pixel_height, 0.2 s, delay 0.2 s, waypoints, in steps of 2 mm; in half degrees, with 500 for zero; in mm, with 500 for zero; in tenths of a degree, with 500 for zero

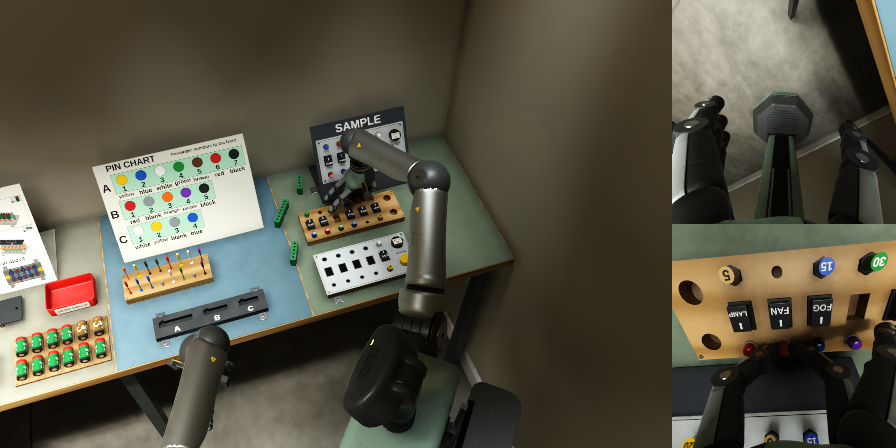R 69 1492 1200, 0 100 0, -95 0 -31, 8, tips 0 -14 144, 23 98 133, 0 12 146, -23 98 133. L -290 1438 556, 0 100 0, 38 0 93, 126, tips 0 76 145, 23 -74 147, 0 -74 147, -23 -74 147. Base. Camera 2385, 0 80 59, 100 0 0

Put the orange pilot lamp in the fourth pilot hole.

R359195468500500500492t500515493i500490507m500478490r500489507 L215392473500500500500 B500500500
